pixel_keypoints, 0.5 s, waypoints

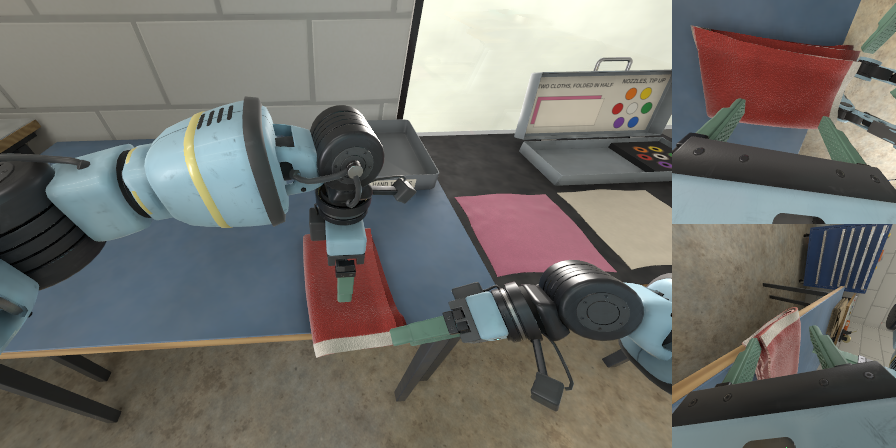R 104 160 386, -84 37 39, -51 -35 -78, 67. L 9 66 439, 0 71 71, 6 71 -71, 100. Base. Head -4 45. Camera 1244, 0 -71 -71

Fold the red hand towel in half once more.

R661644490576662505559674479 B500500500
